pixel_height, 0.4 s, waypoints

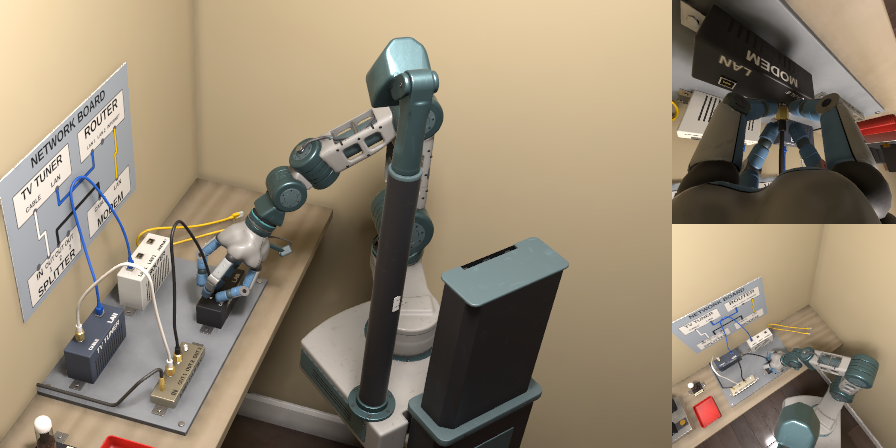R -163 1219 1361, -53 82 -22, -25 -40 -88, 28, tips 0 -24 157, 23 0 158, 0 23 157, -23 0 157. Base. Camera 1312, 4 61 79, 100 -7 0

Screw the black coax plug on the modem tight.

R210284095498399500499t500501501i500500500m500500500r500500499 B500500500
